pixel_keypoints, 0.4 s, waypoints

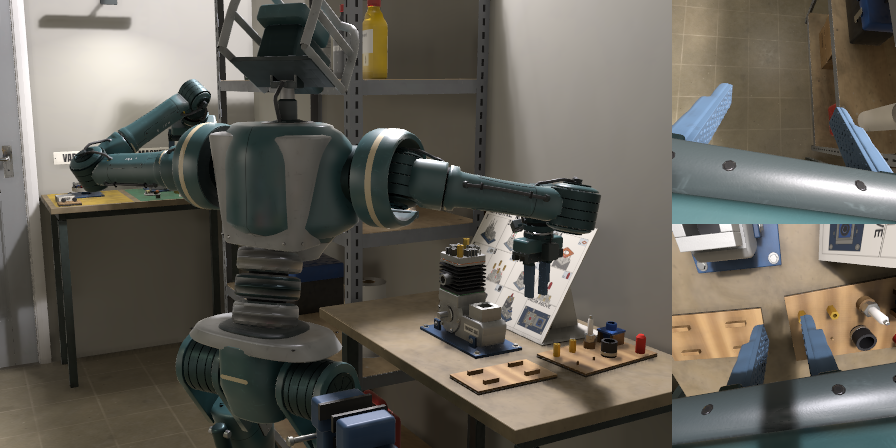R 442 148 1701, 1 98 18, 83 -11 54, 32. L -376 -184 2026, -16 61 77, 97 -5 24, 95. Base. Camera 612, -1 -98 -18

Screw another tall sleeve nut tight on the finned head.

R722574491716659486722648497 L358346500 B500500500
